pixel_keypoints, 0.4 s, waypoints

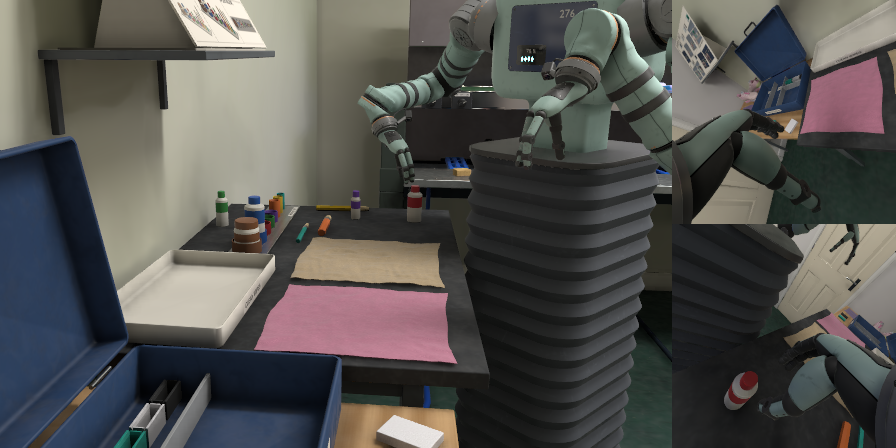R 170 -118 1548, 22 93 30, 19 26 -94, 51, tips 13 8 105, 18 71 106, 4 71 105. L 313 -101 959, 0 96 27, 77 -17 62, 81, tips 13 10 103, 18 -89 104, 3 -90 105. Base. Camera 413, 0 -96 -26

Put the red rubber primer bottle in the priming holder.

R568357508573423510583432506t500499500i500501500m500500500 L711278500 B501500501
